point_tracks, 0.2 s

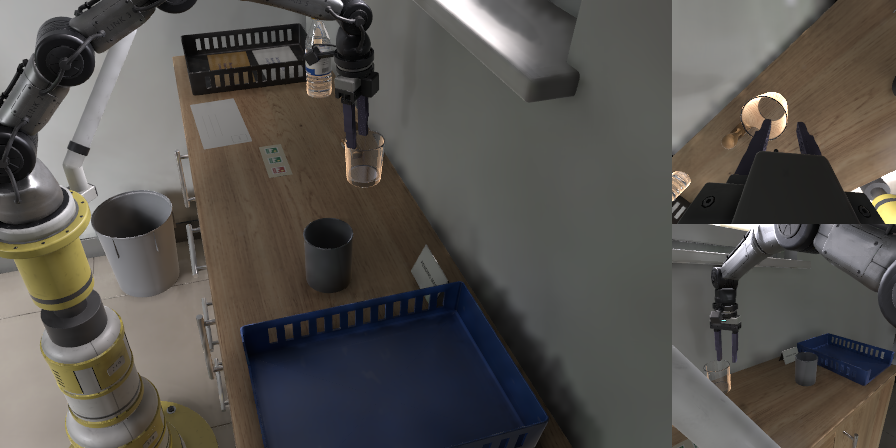R 41 -169 1152, 6 74 67, -49 61 -63, 37. Camera 715, 0 -78 -63
0: (354.0, 77.8, 1.072)
1: (363.3, 126.9, 1.170)
2: (349.3, 142.2, 1.134)

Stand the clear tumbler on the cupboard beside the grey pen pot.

0: (353.9, 79.8, 1.074)
1: (363.1, 128.6, 1.172)
2: (349.2, 143.9, 1.136)
